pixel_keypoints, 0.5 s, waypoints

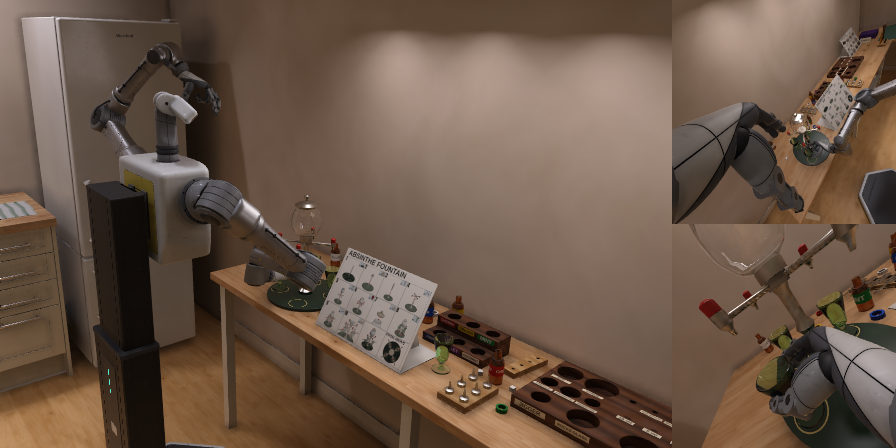R -223 175 2331, -19 4 98, 98 -2 19, 47, tips 13 19 134, 26 84 136, 7 81 135, -11 47 60. L -500 -415 2132, 0 99 13, -99 2 -15, 99, tips 9 6 133, 26 -109 135, 7 -109 135, -11 -44 72. Base. Camera 1782, 3 -95 -30

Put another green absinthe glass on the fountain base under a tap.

R446567501436565501450565500t500499500i500500500r500500500 L363280500345330500381330500t500501500i500500500m500500500r500500500 B500500500
